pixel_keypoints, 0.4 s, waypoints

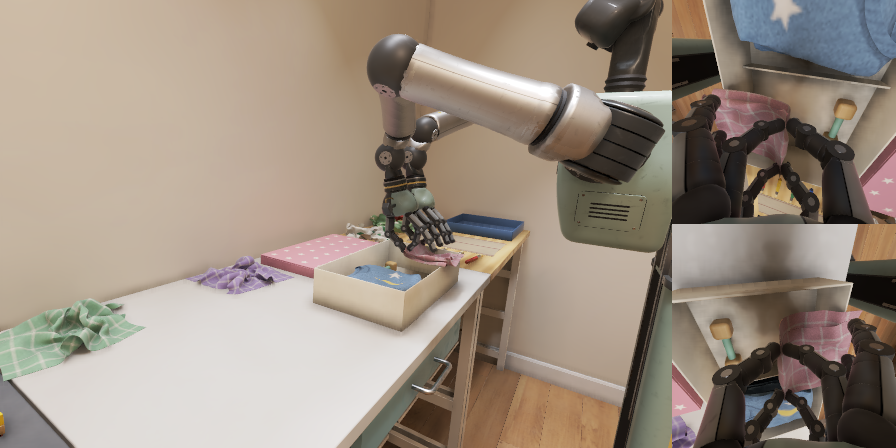R 240 46 1049, 10 100 -1, 83 -9 -54, 0, tips 0 -12 144, 23 78 145, 0 5 143, -23 78 145. L 185 57 972, 21 97 14, -82 10 57, 0, tips 0 11 144, 23 -77 145, 0 -6 144, -23 -78 145. Base. Camera 352, 5 -98 -19

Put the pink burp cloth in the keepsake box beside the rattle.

R574467512574530511581529511t500512495i500500500m500486494r500501500 L555471513560538512567537512t500487494i500500500m500516492r500500500 B500500500
